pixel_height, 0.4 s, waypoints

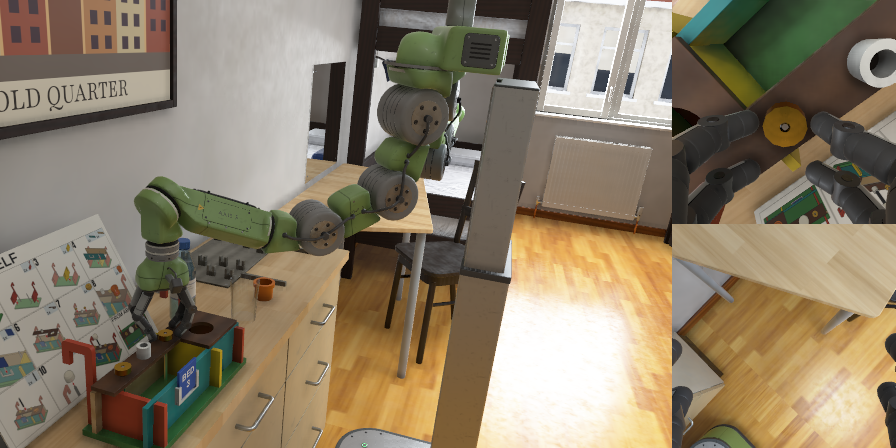R 352 461 2100, -25 90 36, 88 5 48, 126, tips 18 -74 147, 18 74 147, -18 74 147, -18 -74 147. L -283 574 997, 0 100 -1, -86 0 -52, 33, tips 19 24 146, 18 -24 147, -18 -24 146, -18 23 146. Base. Camera 686, 3 32 95, 100 -9 0

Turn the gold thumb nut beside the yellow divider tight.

R419167225t500500500i500500500m500500500r500500500 L161326114500485500499t500500500i500501500m500500500r500500500 B500500500
